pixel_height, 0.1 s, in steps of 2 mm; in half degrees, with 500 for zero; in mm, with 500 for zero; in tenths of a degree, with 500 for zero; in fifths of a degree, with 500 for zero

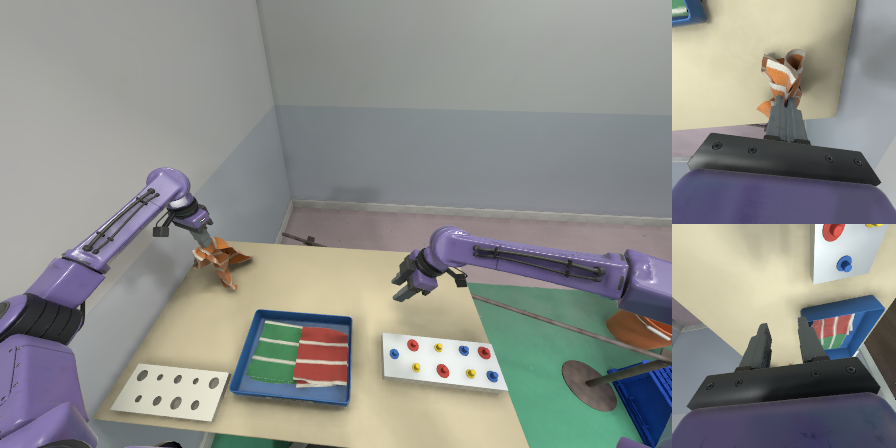R 172 557 318, -35 94 4, -11 1 -99, 39. L -402 518 456, 0 100 0, -93 1 37, 3. Base. Head 3 44. Camera 1536, 0 70 72, 100 0 0

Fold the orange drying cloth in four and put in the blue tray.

R398288490502502509500 L205233530500503500498 B500500500
